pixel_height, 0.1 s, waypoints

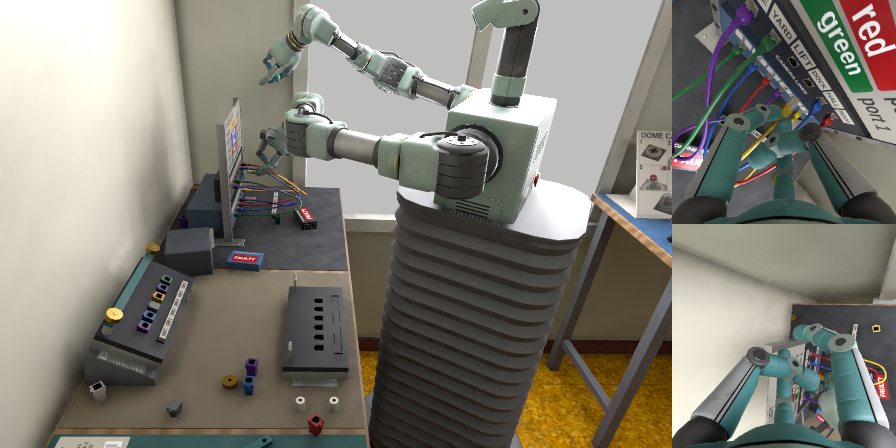R -200 296 1441, -61 71 36, 60 71 -36, 31, tips 0 28 103, 18 10 147, -18 11 147. L -203 533 1288, -60 80 -6, -79 -59 15, 15, tips 0 -28 100, 10 -6 147, -7 -3 146. Base. Camera 697, 2 48 88, 100 -5 0

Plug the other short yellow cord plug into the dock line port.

R263072412500502500501t500500500i500500499m500500500 L253169160500500500502t500500500i481503490m519501490 B500500500
